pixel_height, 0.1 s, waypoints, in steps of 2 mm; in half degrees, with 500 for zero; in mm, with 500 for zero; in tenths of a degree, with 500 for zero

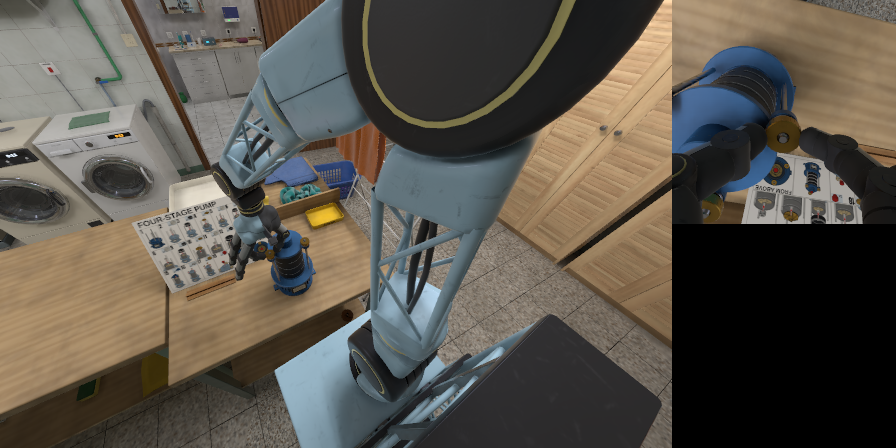R -206 558 405, 1 100 0, -81 0 -58, 24, tips 0 -26 175, 30 102 173, 0 22 177, -30 102 173. Base. Camera 1631, 0 73 68, 100 0 0

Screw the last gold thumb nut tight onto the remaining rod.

R268251536500581500486t500508497i500495503m500489497r500494502 B500500500
